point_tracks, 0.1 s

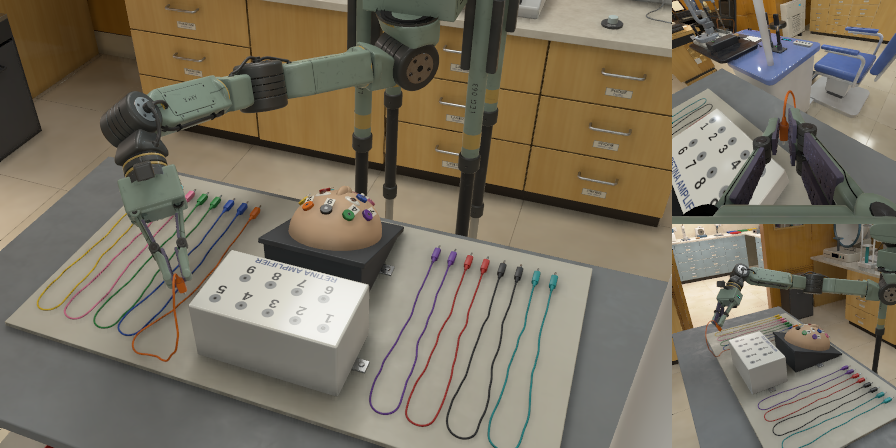R -223 65 1027, 34 89 -31, -94 30 -18, 11. Base. Camera 896, -2 -79 -62
0: (152.5, 193.9, 1.064)
1: (185.8, 266.1, 1.030)
2: (164.3, 272.9, 1.025)
base: (0.000, 0.000, 0.000)

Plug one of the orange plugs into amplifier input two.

0: (184.5, 209.9, 1.060)
1: (214.3, 279.0, 1.007)
2: (199.6, 283.2, 1.002)
